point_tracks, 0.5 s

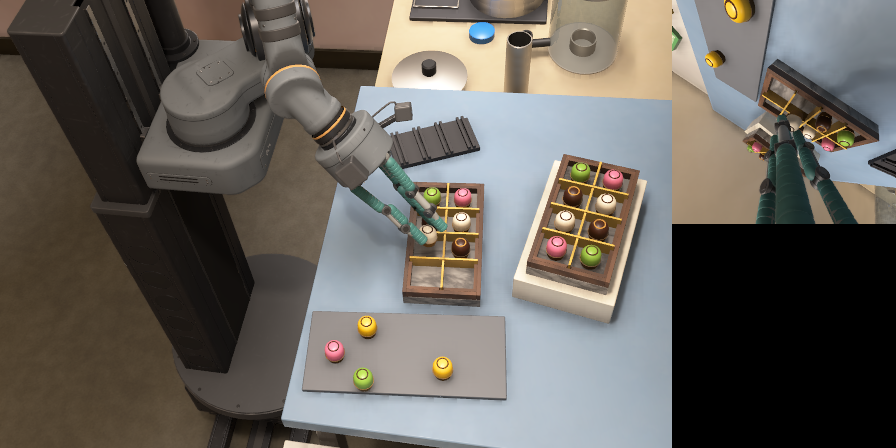R 139 2 1236, 68 65 34, -57 17 81, 28. Base. Camera 1947, -12 -59 -80
0: (375.0, 170.4, 1.195)
1: (438.3, 221.9, 1.217)
2: (417.4, 227.1, 1.255)
base: (0.000, 0.000, 0.000)

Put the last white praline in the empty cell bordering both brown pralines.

0: (375.3, 172.7, 1.199)
1: (438.1, 223.9, 1.221)
2: (417.8, 228.9, 1.259)
